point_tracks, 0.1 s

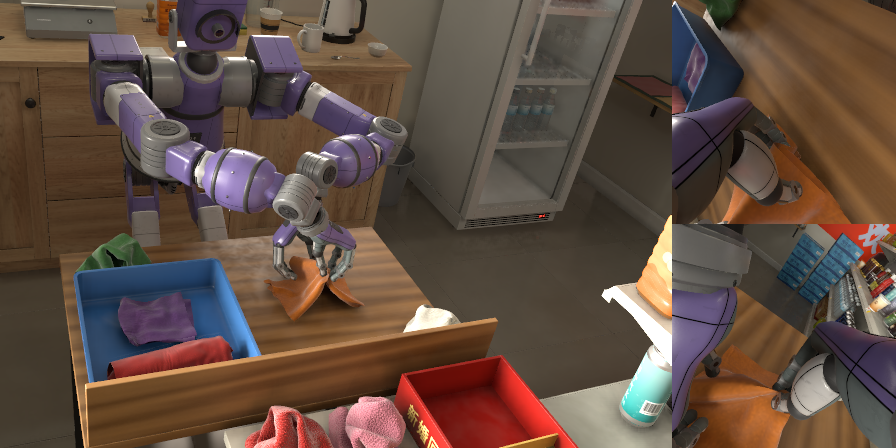R -14 96 1459, -14 84 53, 92 -9 39, 0, tips 13 35 125, 19 50 125, 5 49 125, -13 47 121. L -77 96 1536, 32 89 32, 90 -39 18, 35, tips 15 -22 125, 21 -72 125, 4 -72 125, -13 -72 121. Base. Camera 927, 16 -84 -52
0: (336.3, 220.6, 1.395)
1: (323.9, 269.0, 1.455)
2: (332.7, 267.9, 1.463)
3: (0.013, 0.035, 0.125)
4: (0.019, 0.050, 0.125)
5: (0.005, 0.049, 0.125)
6: (-0.013, 0.047, 0.121)
10: (281.7, 218.1, 1.498)
11: (311.7, 261.6, 1.541)
12: (289.1, 271.5, 1.531)
13: (0.015, -0.022, 0.125)
14: (0.021, -0.072, 0.125)
15: (0.004, -0.072, 0.125)
16: (-0.013, -0.072, 0.121)
base: (0.000, 0.000, 0.000)

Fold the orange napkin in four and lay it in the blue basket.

0: (336.3, 220.6, 1.395)
1: (323.9, 269.0, 1.455)
2: (332.7, 267.8, 1.463)
3: (0.017, 0.054, 0.118)
4: (0.020, 0.038, 0.121)
5: (0.005, 0.045, 0.123)
10: (281.4, 217.8, 1.498)
11: (310.9, 261.5, 1.541)
12: (289.3, 271.0, 1.531)
13: (0.015, -0.025, 0.125)
14: (0.021, -0.069, 0.125)
15: (0.004, -0.070, 0.125)
16: (-0.013, -0.070, 0.121)
